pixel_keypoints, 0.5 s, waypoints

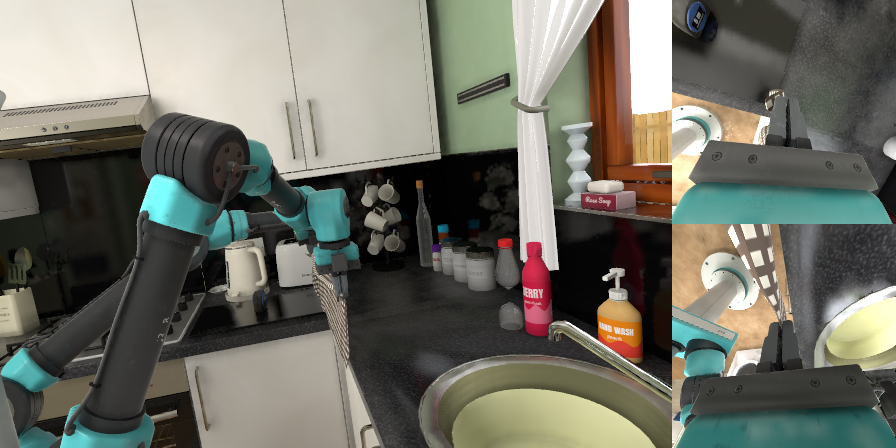R 11 150 926, 13 98 15, 98 -15 14, 3. L -80 82 1353, 4 78 63, 92 -27 27, 2. Camera 488, -13 -98 -14

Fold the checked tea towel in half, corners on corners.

R496553509496631507509628508 L474503499476544498473546499
